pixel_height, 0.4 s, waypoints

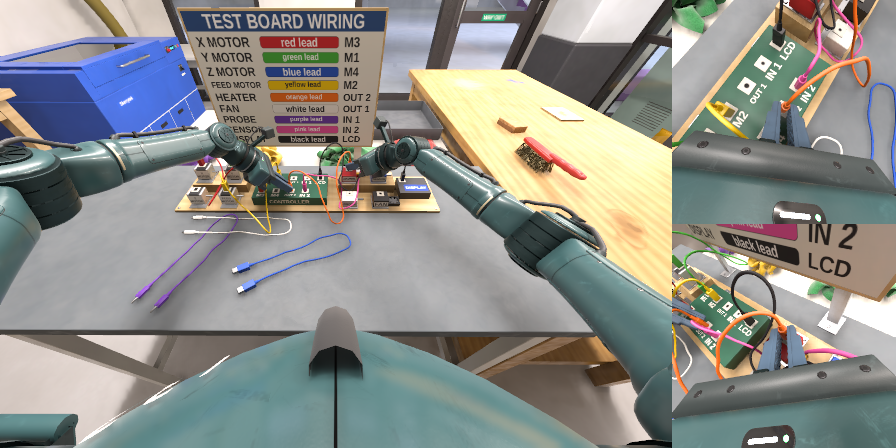R 48 381 600, -60 55 58, 70 0 72, 10. L -141 408 535, 57 78 24, 36 2 -93, 11. Base. Head 0 47. Camera 468, 0 73 69, 100 0 0

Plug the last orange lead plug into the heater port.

R351168074496500497518 L286188049497500503517 B500500500 E501500
